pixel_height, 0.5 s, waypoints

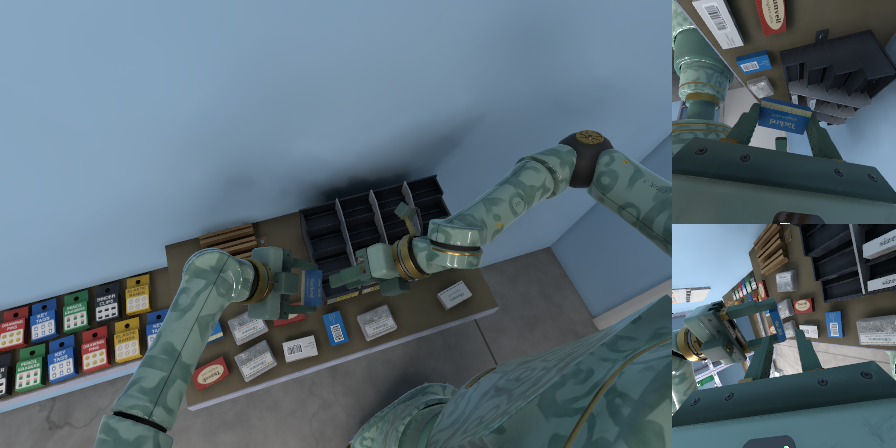R 33 678 264, -72 69 -2, 67 71 21, 32. L -30 713 265, 62 76 21, 2 -29 96, 63. Base. Camera 869, 2 87 48, 100 -3 0

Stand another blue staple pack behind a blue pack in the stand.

R344281191500500500500 L322286166487482486497 B500500500
